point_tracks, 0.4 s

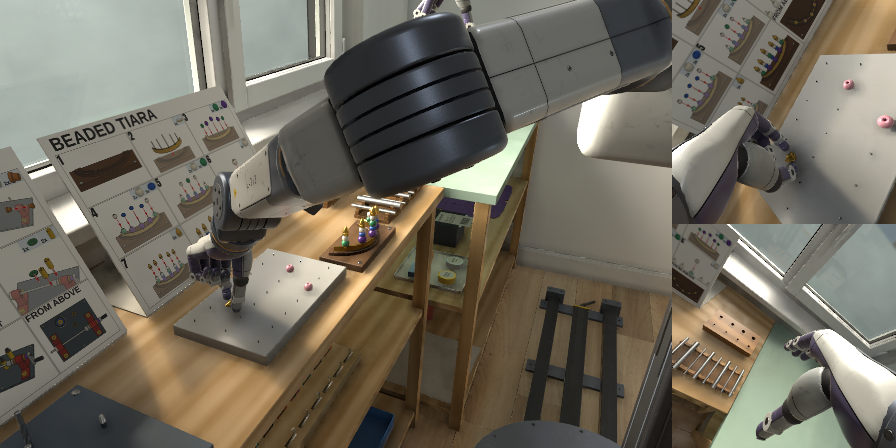R 227 -399 1087, 1 90 44, -89 -19 41, 96, tips 15 -12 123, 21 106 124, 4 106 125, -13 107 122, -28 104 102. L -157 110 779, -4 91 40, 55 36 -76, 9, tips 15 -30 125, 15 -64 125, 6 -44 74, -10 -40 66, -22 -39 60. Base. Camera 475, -1 -90 -44
0: (448.4, -30.8, 1.034)
1: (470.9, 34.1, 1.063)
2: (416.8, 31.8, 1.110)
3: (0.015, -0.012, 0.123)
4: (0.021, 0.106, 0.124)
5: (0.004, 0.106, 0.125)
6: (-0.013, 0.107, 0.122)
7: (-0.028, 0.104, 0.102)
10: (227.1, 223.2, 0.730)
11: (234.4, 300.6, 0.768)
12: (226.8, 291.5, 0.790)
13: (0.015, -0.030, 0.125)
14: (0.015, -0.064, 0.125)
15: (0.006, -0.044, 0.074)
16: (-0.010, -0.040, 0.066)
17: (-0.022, -0.039, 0.060)
base: (0.000, 0.000, 0.000)

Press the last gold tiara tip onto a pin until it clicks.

0: (448.3, -30.7, 1.034)
1: (470.9, 34.1, 1.063)
2: (416.8, 31.8, 1.110)
10: (201.1, 232.5, 0.713)
11: (232.8, 301.4, 0.767)
12: (225.1, 292.4, 0.789)
15: (0.006, -0.044, 0.075)
17: (-0.021, -0.039, 0.059)
